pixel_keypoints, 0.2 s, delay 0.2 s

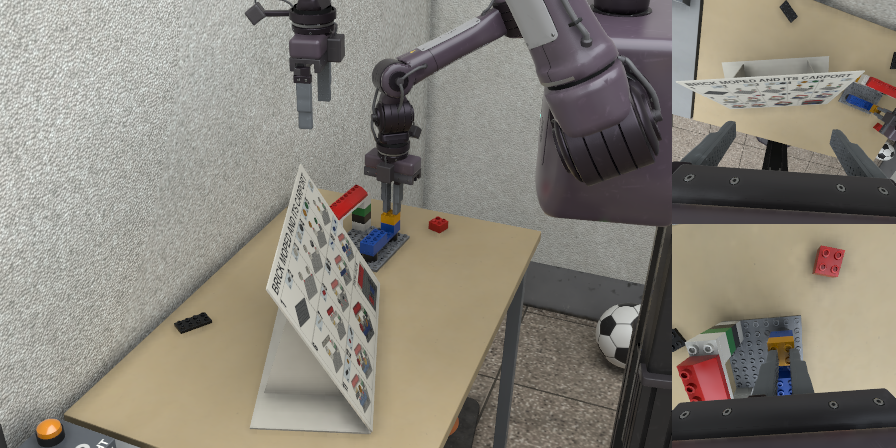R 119 -37 1746, 1 87 48, 87 23 -43, 13. L -32 -183 1271, 1 88 48, 22 -47 85, 110. Base. Camera 902, -1 -87 -48

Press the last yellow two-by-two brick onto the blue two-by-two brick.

R555406504548479504561484504 L475211501487304501467347501 B500500500
